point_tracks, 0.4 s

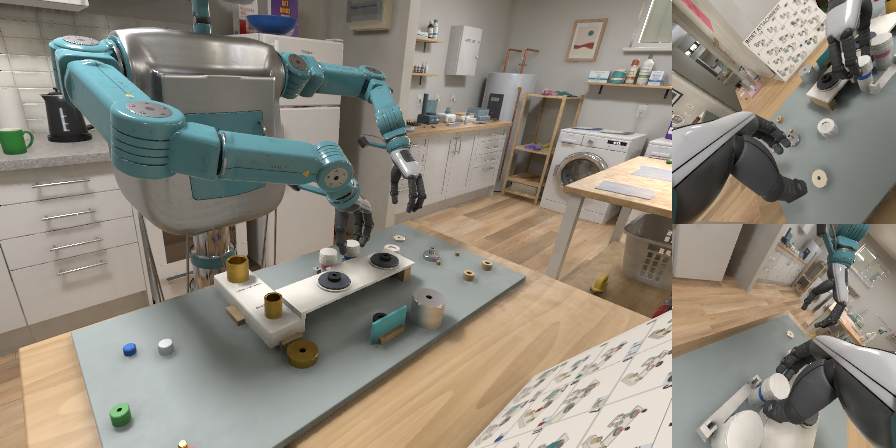R 34 43 798, -4 91 40, 62 -29 73, 42, tips 15 18 124, 24 75 125, 7 75 126. L 177 -55 962, -4 93 37, -51 -34 79, 52, tips 15 -13 124, 24 -80 125, 6 -80 126. Base. Camera 436, 5 -92 -39
0: (354.1, 190.4, 0.750)
1: (342.2, 247.8, 0.776)
2: (358.9, 238.3, 0.820)
3: (0.015, 0.018, 0.124)
4: (0.024, 0.075, 0.125)
5: (0.007, 0.075, 0.126)
10: (407.9, 156.4, 0.917)
11: (393.9, 198.0, 0.990)
12: (411.8, 206.2, 0.934)
13: (0.015, -0.013, 0.124)
14: (0.024, -0.080, 0.125)
15: (0.006, -0.080, 0.126)
base: (0.000, 0.000, 0.000)

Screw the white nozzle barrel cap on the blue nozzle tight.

0: (355.1, 190.5, 0.751)
1: (351.1, 249.5, 0.771)
2: (350.7, 236.6, 0.827)
10: (407.8, 156.3, 0.917)
11: (393.8, 197.9, 0.990)
12: (411.8, 206.1, 0.933)
13: (0.016, -0.013, 0.125)
